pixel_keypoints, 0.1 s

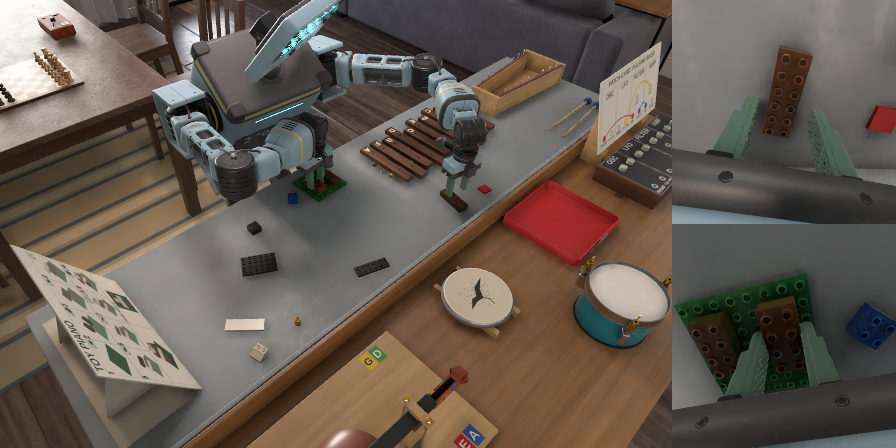R -64 -131 1541, 1 70 71, -71 50 -48, 30. L 367 -107 1492, 0 71 71, 86 -36 36, 46. Base. Camera 1039, 0 -70 -71

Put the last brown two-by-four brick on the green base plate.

R477392501482435496477439506 L626399500
